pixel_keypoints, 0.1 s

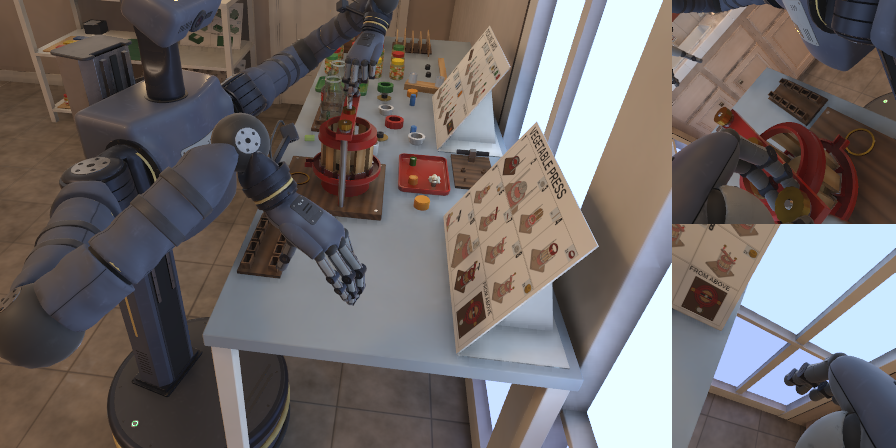R -25 73 724, -4 81 59, 93 25 -27, 96, tips 15 -12 123, 21 106 124, 4 106 125, -13 107 122, -28 104 102. L 49 -334 1241, -4 81 58, 44 -51 74, 18, tips 23 -30 124, 24 -66 126, 5 -59 124, -10 -43 56, -22 -41 51. Base. Camera 689, 4 -81 -59

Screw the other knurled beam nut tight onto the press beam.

R483471500445557500518590500 L520224501520296497515300505t496494498i500505499m500501499r500500500l501501501 B500500500
